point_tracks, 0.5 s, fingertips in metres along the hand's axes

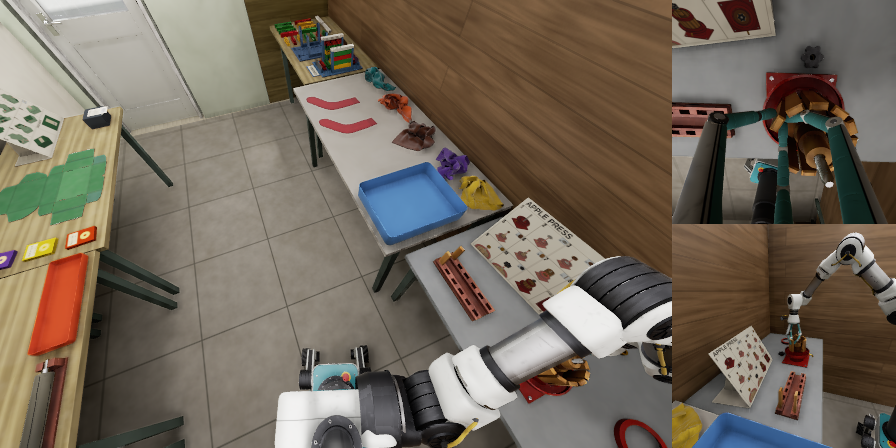R 731 395 793, 1 52 85, -11 85 -52, 10, tips 0 -20 199, 4 3 198, -8 3 198. Base. Camera 1047, -1 -52 -85
0: (589.1, 338.7, 0.691)
1: (554.8, 337.8, 0.801)
2: (558.1, 347.7, 0.785)
3 thumb: (0.000, -0.020, 0.199)
4 index: (0.004, 0.003, 0.198)
5 middle: (-0.008, 0.003, 0.198)
base: (0.000, 0.000, 0.000)

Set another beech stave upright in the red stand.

0: (588.2, 321.9, 0.665)
1: (553.4, 320.4, 0.780)
2: (556.0, 336.5, 0.755)
3 thumb: (0.000, -0.023, 0.199)
4 index: (0.017, 0.010, 0.199)
5 middle: (-0.017, 0.010, 0.199)
